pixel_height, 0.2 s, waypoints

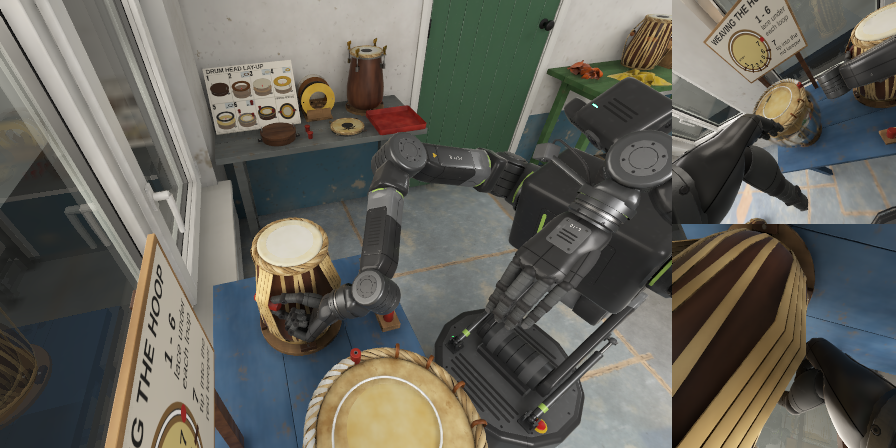R -134 610 423, -98 -5 18, -7 99 -12, 9, tips 15 29 124, 15 62 125, 7 45 65, -10 42 58, -22 41 52. L 272 433 323, 0 100 0, 84 0 54, 96, tips 15 12 123, 21 -106 124, 4 -106 125, -13 -107 122, -28 -104 102. Base. Camera 802, -1 67 74, 100 2 0

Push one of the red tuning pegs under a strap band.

R277306191500500500501t500499500i500501500m500500500r500500500l500500500 L520290369500500500500 B500500500
